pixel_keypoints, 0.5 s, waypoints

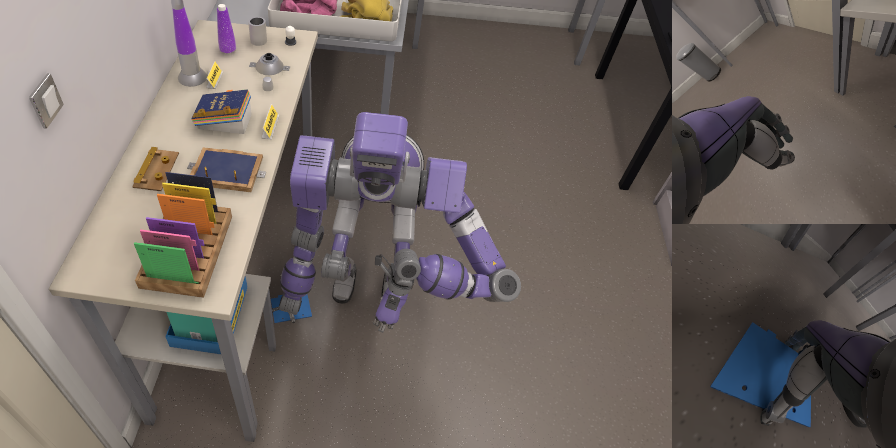R -173 326 2334, 8 62 78, -11 -77 62, 96, tips 15 -14 122, 21 110 122, 4 111 123, -12 104 122. L 139 281 1761, -2 46 89, 37 -82 43, 13, tips 15 -33 125, 24 -61 126, 6 -60 125, -10 -40 66. Base. Camera 2012, 2 -64 -77

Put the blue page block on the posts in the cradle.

R451599500457641500455603500t498490495i500507495m500505497r500512494 L549619500547630501543648499t500500500i500500500r500500500 B500500500
